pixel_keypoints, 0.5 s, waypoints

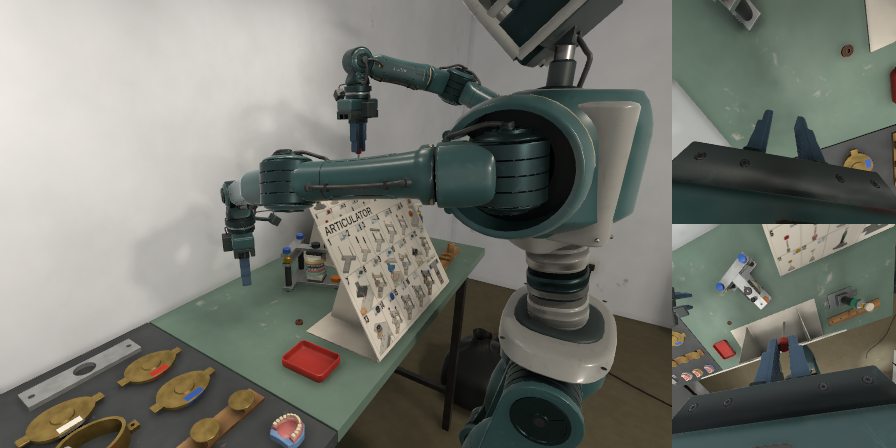R 59 -202 980, 3 95 32, 68 -26 69, 14. L -220 129 909, 1 95 31, 31 30 -90, 32. Base. Camera 510, -1 -95 -32

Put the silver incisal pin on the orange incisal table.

R497374498496444502499442495 L405508500 B500500500
